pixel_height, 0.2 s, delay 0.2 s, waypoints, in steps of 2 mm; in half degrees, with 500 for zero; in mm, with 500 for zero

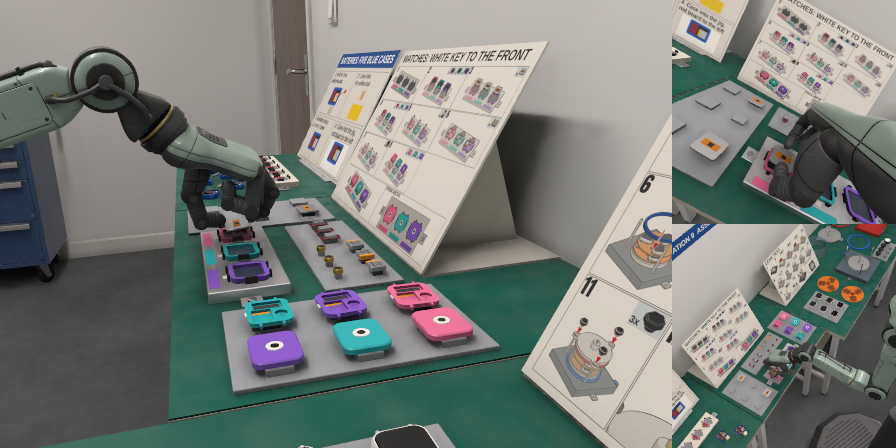R -148 221 752, 3 98 20, 96 -9 27, 15, tips 23 32 129, 23 79 131, 8 54 76, -13 51 68. Camera 1050, -1 28 96, 100 3 0

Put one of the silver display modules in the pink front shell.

R236229411504500498485t500507497i501492497m500500500r500500501
